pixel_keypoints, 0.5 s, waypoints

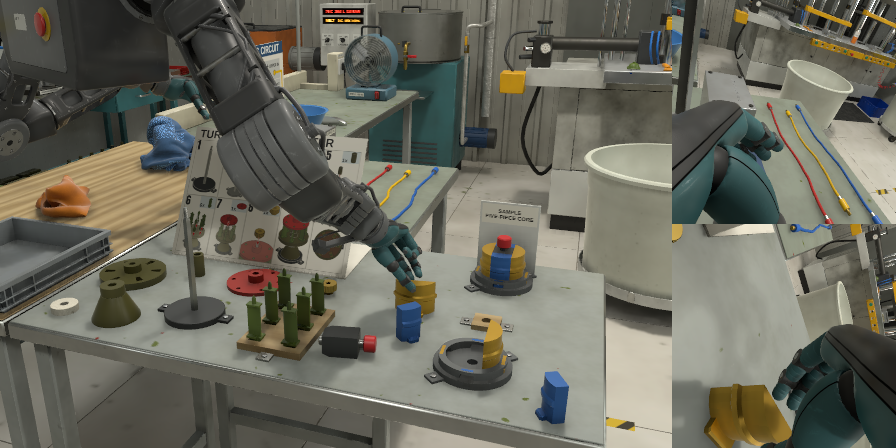R 138 100 1222, 57 80 16, 21 -33 92, 38, tips 15 20 125, 23 73 125, 6 73 126, -10 40 66. L -287 -278 1635, 73 67 -10, -41 33 -85, 96, tips 15 12 123, 21 -106 124, 4 -106 125, -13 -107 122. Camera 580, -1 -94 -34

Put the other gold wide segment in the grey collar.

R540513503575599510577584497t500509500i500490500m500489500r500500499 L348283500370337500396324500
